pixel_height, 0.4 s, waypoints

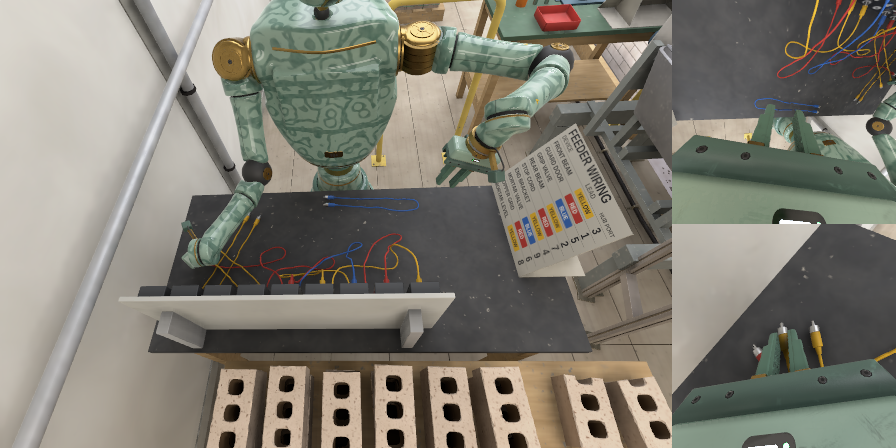R -521 938 476, -50 75 43, 65 0 76, 13. L 227 656 499, -33 94 2, -94 -34 5, 26. Base. Camera 969, -6 86 51, 100 7 0

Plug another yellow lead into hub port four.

R204240117502454505487 L446179313 B500500500
